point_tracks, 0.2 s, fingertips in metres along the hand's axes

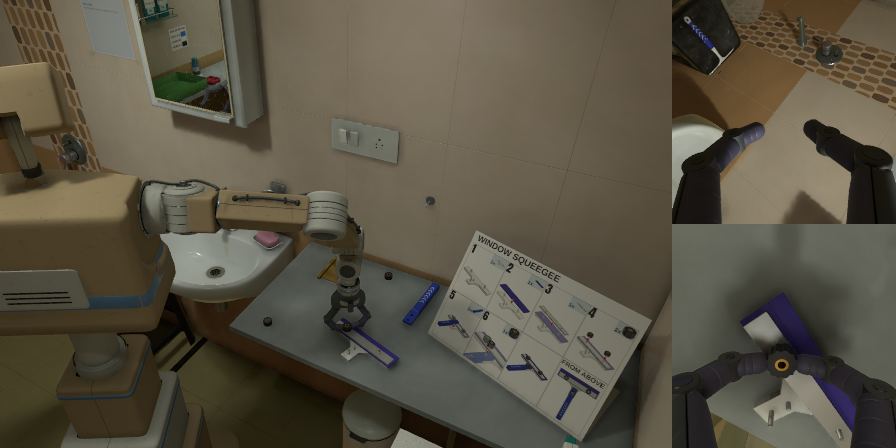R 33 292 1427, 0 82 57, 99 -9 13, 20, tips 0 -20 130, 0 16 130. L -896 -83 1539, -12 -7 99, -48 -87 -12, 35, tips 0 26 146, 0 -25 146. Base. Camera 1076, -1 -82 -57
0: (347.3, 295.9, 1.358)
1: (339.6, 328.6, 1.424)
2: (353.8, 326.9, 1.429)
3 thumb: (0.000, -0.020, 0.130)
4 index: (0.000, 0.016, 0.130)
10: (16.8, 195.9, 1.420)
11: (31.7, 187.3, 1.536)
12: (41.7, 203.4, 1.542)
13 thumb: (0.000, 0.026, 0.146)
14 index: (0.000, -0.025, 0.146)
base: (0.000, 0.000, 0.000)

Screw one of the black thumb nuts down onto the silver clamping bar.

0: (347.4, 296.2, 1.358)
1: (342.4, 328.5, 1.425)
2: (351.3, 327.4, 1.429)
3 thumb: (0.000, -0.018, 0.128)
4 index: (0.000, 0.014, 0.129)
10: (16.8, 195.9, 1.420)
11: (31.8, 187.3, 1.535)
12: (41.8, 203.3, 1.542)
14 index: (0.000, -0.026, 0.146)
